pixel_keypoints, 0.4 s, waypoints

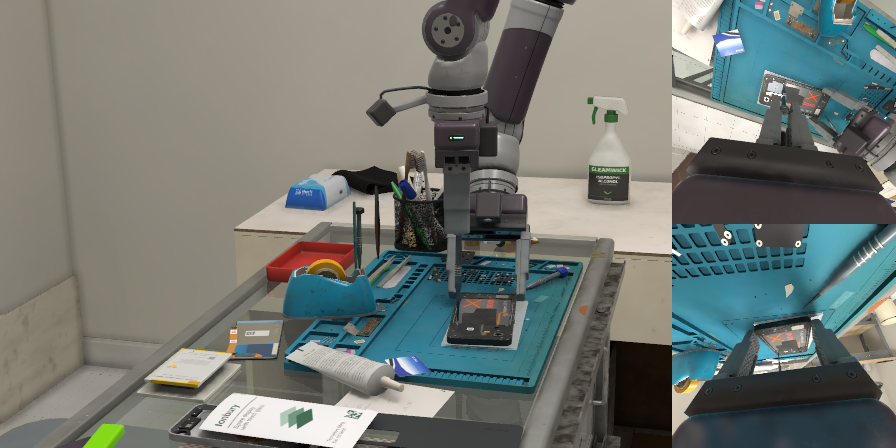R 192 82 1430, -9 93 -36, 98 2 -19, 74. L 141 -4 1306, 3 96 26, 10 -27 96, 14. Base. Camera 486, -3 -96 -26

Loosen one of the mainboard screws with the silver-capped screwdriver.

R652465500615592500683596500 L618347501618495496618501506 B500500500
